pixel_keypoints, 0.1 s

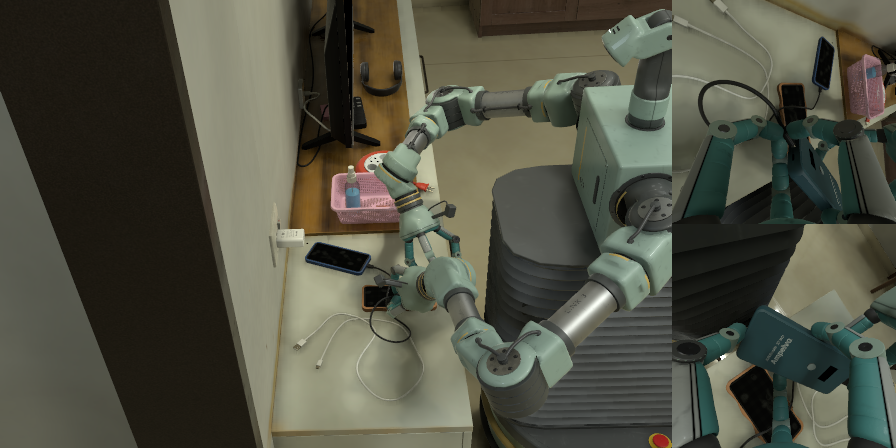R 222 105 1674, 39 92 -1, -87 36 -35, 77, tips 0 -54 146, 42 18 147, -37 14 147. L 131 154 1639, -34 22 92, -37 -93 9, 3, tips 0 12 134, 9 -5 132, -2 -7 131. Base. Camera 1280, -7 -77 -63

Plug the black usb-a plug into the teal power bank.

R577494499613560497582580500t500522497i485501498m517500497 L588593502560594502566616501t500479483i476514477m517516478 B500500500
